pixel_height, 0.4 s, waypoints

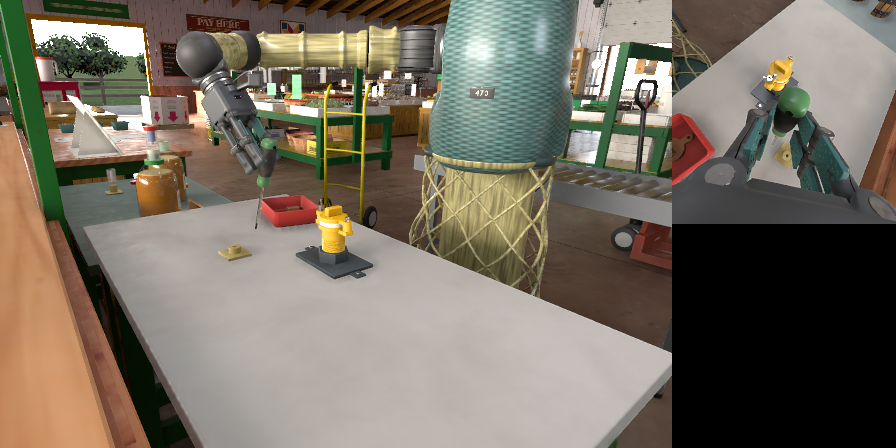R -143 141 802, 52 80 -31, -51 0 -86, 30. Camera 331, 0 32 95, 100 -2 0

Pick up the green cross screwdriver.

R238159181487523481491
